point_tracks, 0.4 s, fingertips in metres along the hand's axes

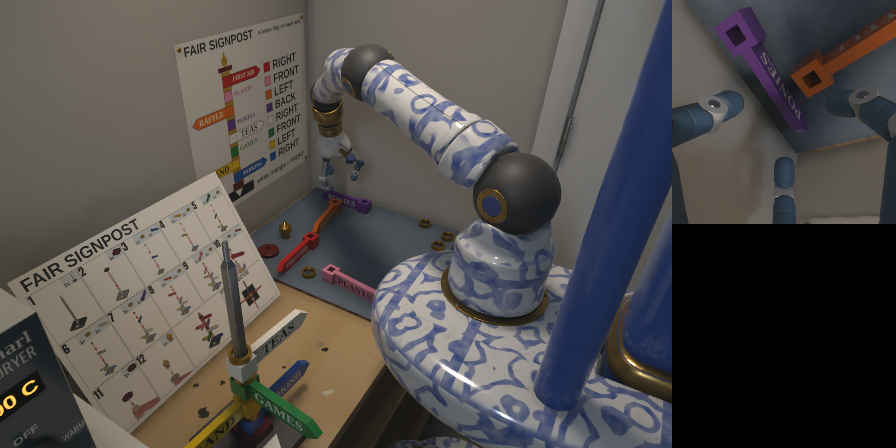R 5 -124 1322, 12 72 68, -99 8 9, 67, tips 0 -42 144, 36 21 144, -35 21 144. Base. Camera 715, 1 -84 -54
0: (331.5, 140.1, 1.240)
1: (352.9, 175.8, 1.318)
2: (321.1, 178.6, 1.326)
3 thumb: (0.000, -0.042, 0.144)
4 index: (0.036, 0.021, 0.144)
5 middle: (-0.035, 0.021, 0.144)
base: (0.000, 0.000, 0.000)

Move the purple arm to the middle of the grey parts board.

0: (328.7, 141.3, 1.279)
1: (349.4, 175.9, 1.357)
2: (318.5, 178.2, 1.365)
